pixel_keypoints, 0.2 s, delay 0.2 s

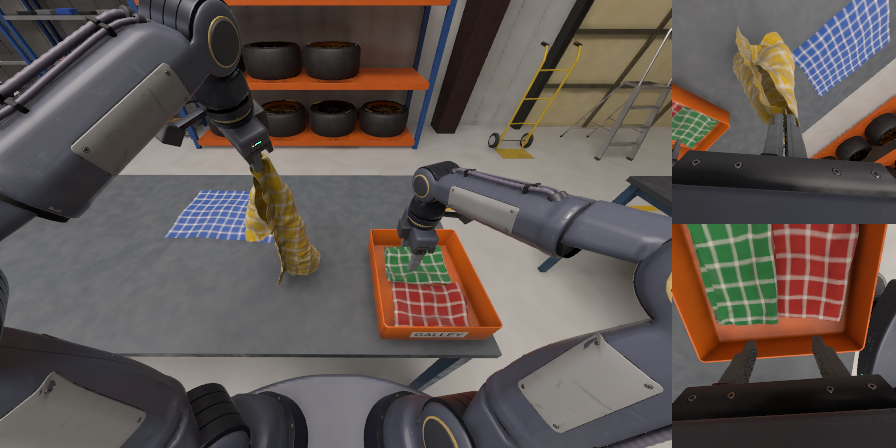R 189 78 581, -1 71 71, 0 71 -71, 66. L -158 -119 440, -5 36 93, -66 -72 24, 3. Base. Head 0 45. Camera 1469, 0 -71 -71

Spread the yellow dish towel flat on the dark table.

R584494500 L378310395408384430411395433 B500500500
